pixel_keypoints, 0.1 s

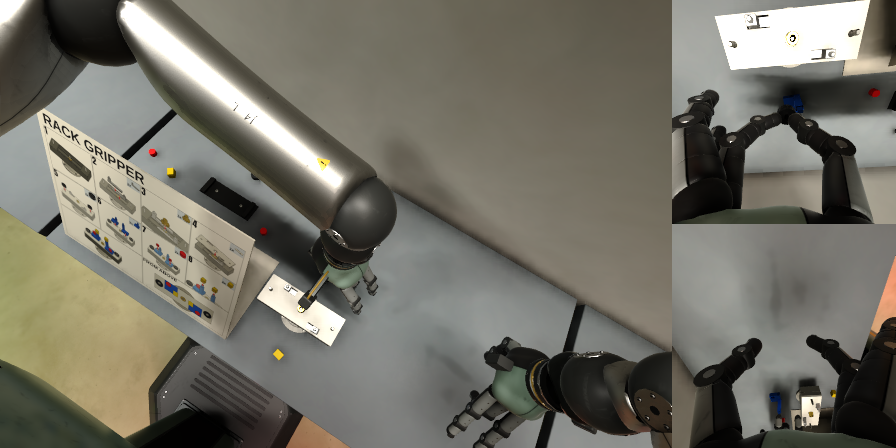R 252 258 552, -11 37 92, -52 77 -37, 52, tips 0 -35 145, 23 103 129, 0 34 147, -23 103 129. L -6 91 616, -11 35 93, -76 -63 15, 7, tips 0 14 144, 23 -78 144, 0 -10 145, -23 -79 144. Base. Camera 1582, 11 -36 -93

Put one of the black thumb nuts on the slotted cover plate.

R694733500653698499639753502t500500500i500500500m500500500r500500500 L508600460495610466503620468t500490495i500500500m500515493r500500500 B500500500
